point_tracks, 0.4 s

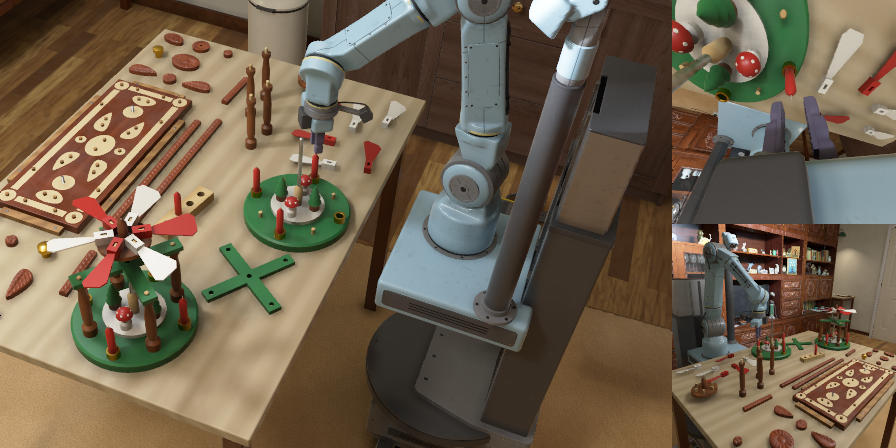R -37 -161 1668, -8 72 69, -27 -68 68, 20. Base. Camera 1163, 8 -72 -69
0: (321.1, 97.0, 1.585)
1: (319.4, 151.1, 1.654)
2: (314.5, 139.1, 1.682)
base: (0.000, 0.000, 0.000)

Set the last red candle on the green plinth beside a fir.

0: (321.0, 94.4, 1.583)
1: (319.3, 148.6, 1.652)
2: (314.4, 136.6, 1.679)
